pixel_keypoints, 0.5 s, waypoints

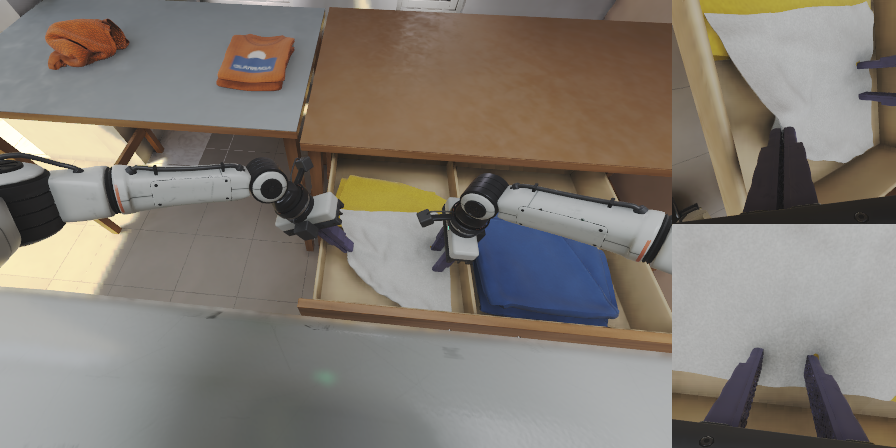R 250 82 706, 1 49 87, 11 -87 49, 44. L 24 50 655, 54 47 69, 83 -19 -52, 2. Base. Head 6 60. Camera 669, 0 -50 -87

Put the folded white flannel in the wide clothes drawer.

R617516503601565504599533500 L479493502515530498504532504 B500500500
